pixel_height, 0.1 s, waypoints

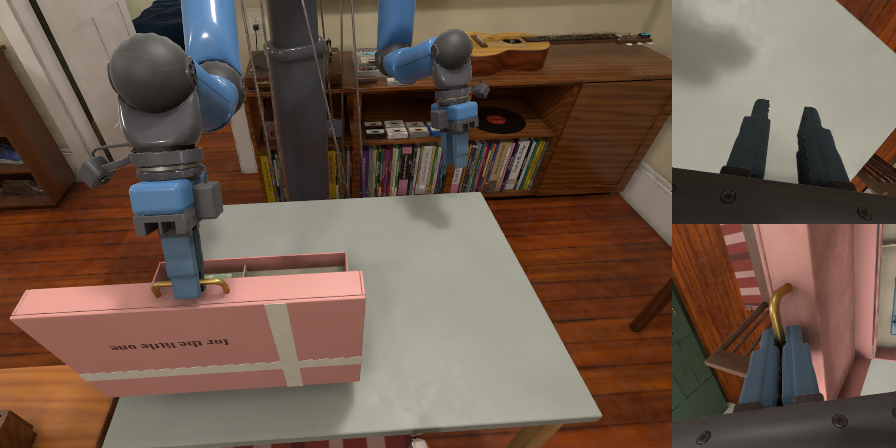R -174 342 274, 3 89 -46, -5 46 89, 7. L 251 470 712, 14 94 -31, 37 -34 -86, 26. Base. Camera 662, -1 68 74, 100 2 0

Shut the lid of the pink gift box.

R189278322502498501499 L454159191500500500500 B500501500
